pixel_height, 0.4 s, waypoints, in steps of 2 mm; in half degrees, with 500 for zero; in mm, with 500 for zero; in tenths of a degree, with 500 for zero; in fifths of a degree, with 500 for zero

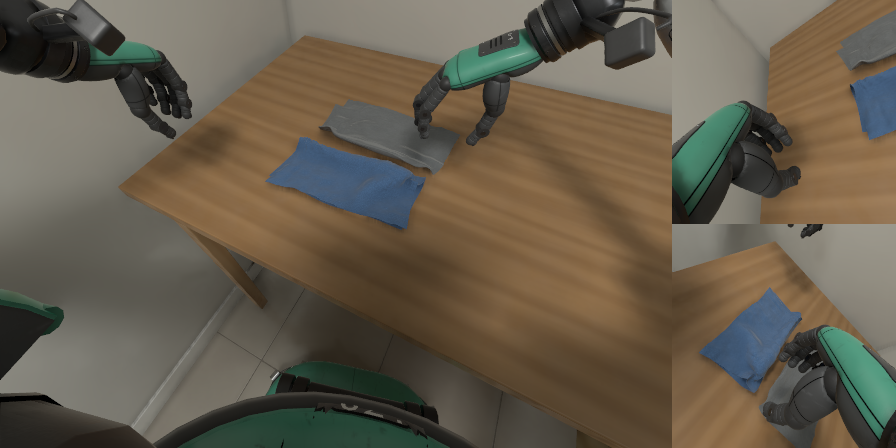R 163 273 338, -2 100 1, -95 -3 30, 54, tips 15 12 124, 21 81 125, 4 82 126, -13 82 122, -27 84 110. L -251 250 354, 2 100 8, -20 8 -98, 26, tips 15 -26 124, 21 -68 125, 4 -67 125, -13 -68 122, -28 -70 109. Base. Head 11 49. Camera 1260, -2 84 54, 100 3 0

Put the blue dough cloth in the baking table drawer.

R448132494499500500501t500500500i500500500m500500500r500500500l500500500 L174119505500500500499t500501500i500499500m500500500r500500501l500500500 B500500542
